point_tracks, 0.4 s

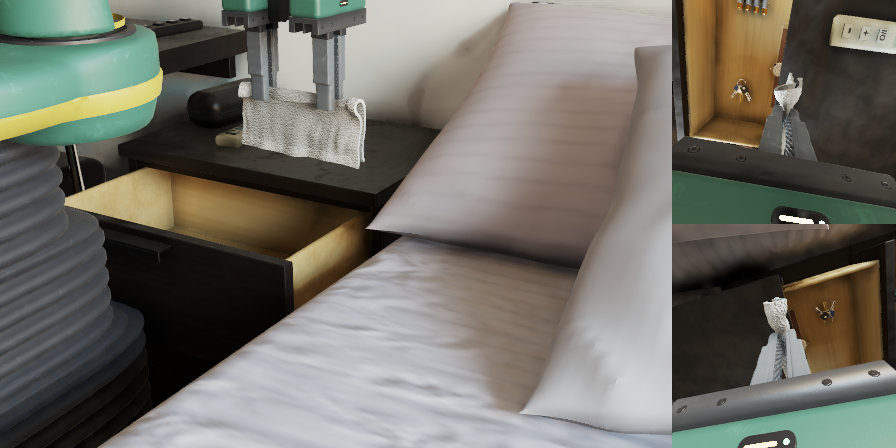R -9 -167 1231, 1 93 37, -57 31 -76, 9. L -101 -188 1288, 1 93 37, 56 -31 77, 7. Base. Camera 570, -1 -93 -37
0: (327.4, 8.1, 1.186)
1: (334.6, 96.4, 1.242)
2: (322.4, 100.8, 1.220)
10: (259.7, 2.4, 1.244)
11: (269.5, 87.3, 1.298)
12: (257.4, 91.1, 1.277)
base: (0.000, 0.000, 0.000)

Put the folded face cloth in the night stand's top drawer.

0: (307.6, 10.3, 1.187)
1: (314.5, 98.8, 1.241)
2: (303.7, 102.7, 1.222)
10: (240.5, 5.0, 1.244)
11: (250.2, 90.0, 1.297)
12: (239.2, 93.5, 1.278)
